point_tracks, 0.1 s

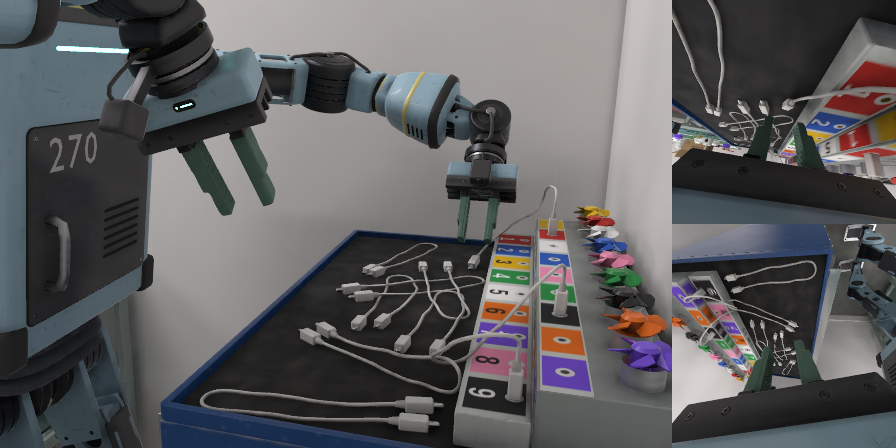R -83 -27 579, 32 75 58, -95 22 24, 30. L 221 17 1014, -21 89 -41, 94 8 -32, 30. Base. Camera 310, 0 -97 -24
0: (182.6, 75.9, 0.510)
1: (268.4, 186.7, 0.573)
2: (218.1, 199.5, 0.585)
10: (482.8, 169.1, 1.063)
11: (490.1, 234.8, 1.006)
12: (458.2, 232.1, 1.022)
base: (0.000, 0.000, 0.000)

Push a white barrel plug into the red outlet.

0: (183.0, 76.1, 0.510)
1: (268.6, 187.0, 0.573)
2: (218.2, 199.6, 0.585)
10: (484.5, 168.0, 1.054)
11: (488.7, 236.3, 1.006)
12: (460.8, 233.9, 1.022)
